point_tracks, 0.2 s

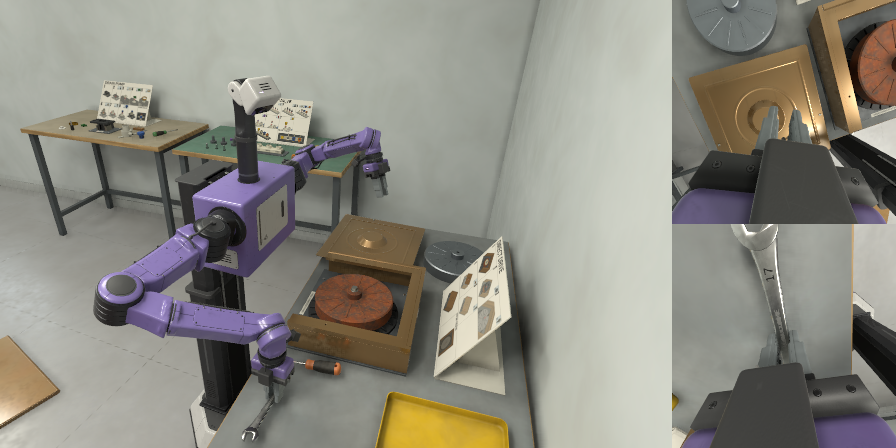R -158 436 1105, -3 88 47, -93 -20 32, 16. L 175 -117 1639, 24 95 21, -71 31 -63, 18. Base. Camera 941, 3 -88 -47
0: (271.6, 358.6, 1.049)
1: (279.6, 395.2, 1.099)
2: (267.1, 390.6, 1.111)
10: (374.2, 161.4, 1.615)
11: (377.7, 193.6, 1.627)
12: (384.2, 190.9, 1.651)
base: (0.000, 0.000, 0.000)

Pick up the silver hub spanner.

0: (271.4, 346.0, 1.031)
1: (276.6, 382.9, 1.083)
2: (269.5, 380.4, 1.090)
10: (374.1, 161.5, 1.615)
11: (377.7, 193.7, 1.628)
12: (384.1, 191.0, 1.652)
